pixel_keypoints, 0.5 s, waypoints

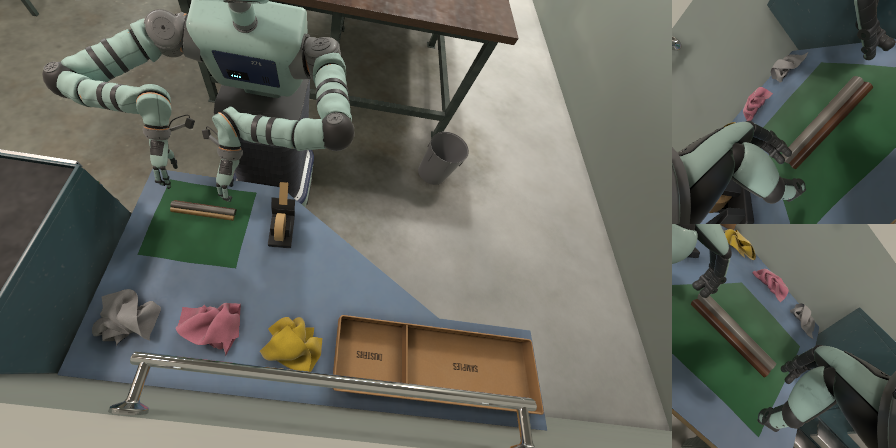R -491 -150 902, -11 43 90, -12 89 -44, 51, tips 13 10 105, 17 80 107, 4 68 105. L -324 -102 916, -11 43 89, 12 -89 44, 32, tips 12 -17 104, 18 -61 106, 3 -62 105. Base. Camera 875, 11 -43 -90

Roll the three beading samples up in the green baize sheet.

R331401539349424532342449538t500503500i501492498m500494500 L390416532401438530395462527t500499500i500501500m500500500
